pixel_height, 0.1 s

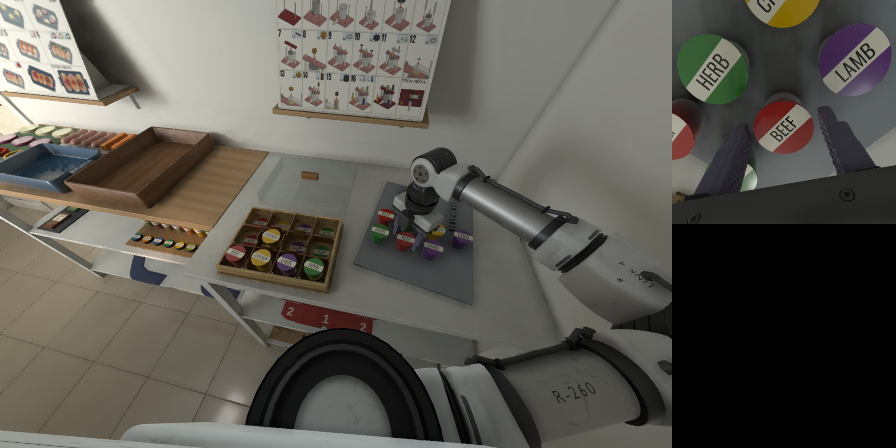R 190 482 368, 1 100 0, 56 0 -83, 58. Base. Camera 534, 0 76 65, 100 0 0

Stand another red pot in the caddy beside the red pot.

R405237052500500500488
